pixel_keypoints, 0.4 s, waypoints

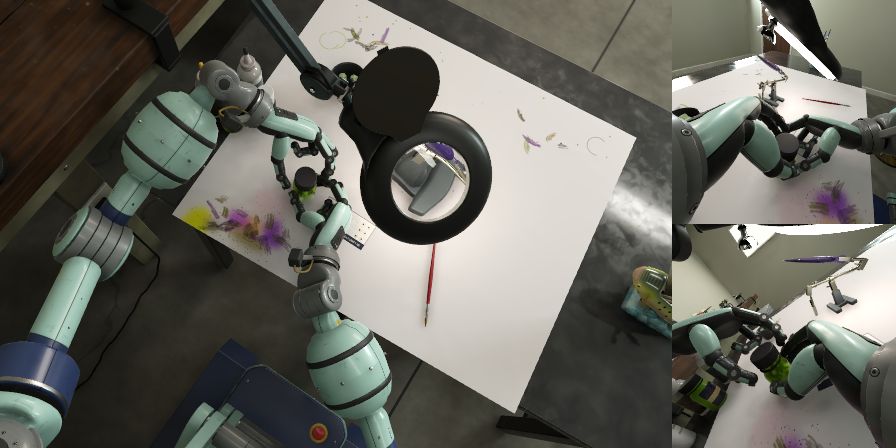R -50 -64 1004, -53 -63 56, 83 -52 21, 35, tips 16 20 124, 23 70 125, 8 69 125, -10 43 56. L -53 -81 970, 12 80 58, -96 23 -13, 56, tips 15 -11 125, 23 -82 125, 6 -82 125, -10 -41 66. Camera 973, 5 -30 -95

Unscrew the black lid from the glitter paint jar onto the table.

R507509500462454501481438498t504543483i498478493m497479491r500500500 L457336501450436501487423500t500496500i500506500m500506500r500500500
